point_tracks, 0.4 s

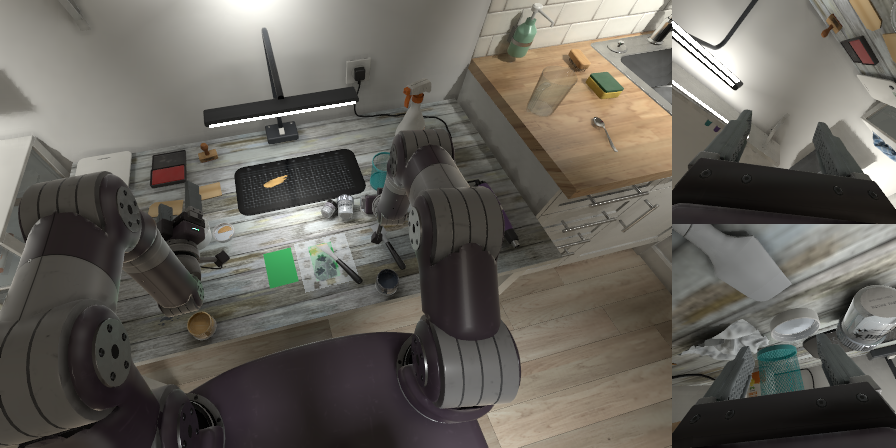R 125 -68 1030, -2 -17 99, -100 -4 -3, 81. L -334 -51 732, -27 -80 54, -79 51 35, 79. Camera 869, 0 -54 -84
0: (383.2, 205.1, 0.912)
1: (393.7, 201.0, 1.031)
2: (360.1, 199.7, 1.028)
10: (178.7, 245.9, 0.667)
11: (163.3, 210.9, 0.750)
12: (192.5, 186.1, 0.715)

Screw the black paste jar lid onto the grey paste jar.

0: (379.3, 204.9, 0.892)
1: (388.1, 199.3, 1.013)
2: (355.7, 201.3, 1.008)
10: (178.4, 246.3, 0.667)
11: (163.0, 211.2, 0.749)
12: (192.3, 186.5, 0.714)
